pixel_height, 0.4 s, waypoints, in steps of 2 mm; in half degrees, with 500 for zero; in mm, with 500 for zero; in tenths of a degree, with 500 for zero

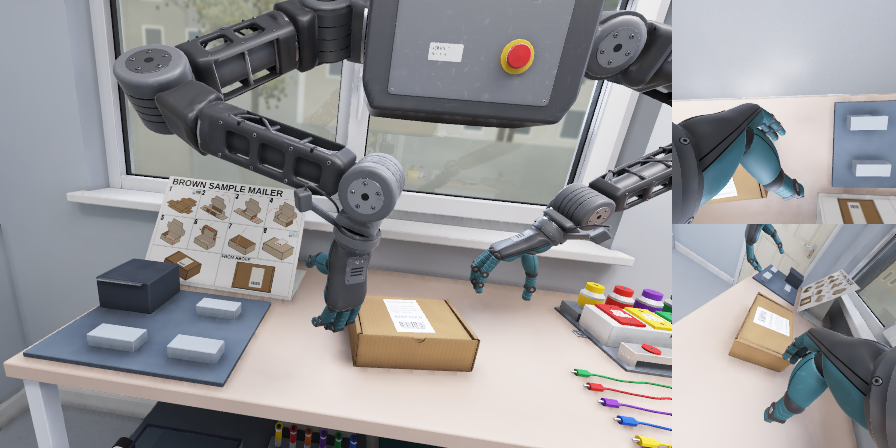R 382 274 577, 0 100 0, -98 0 21, 80, tips 15 0 125, 21 94 125, 4 95 125, -12 95 122. L -12 247 455, -39 56 73, -26 -83 50, 80, tips 15 1 124, 21 -94 125, 4 -94 126, -12 -95 122. Base. Camera 1230, 2 27 96, 100 -9 0

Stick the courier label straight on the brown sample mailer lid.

R508289478500501500501i500499500m500500500r500500500 L314290492500500500500t500500500i500500500m500500500r500500500 B500500500
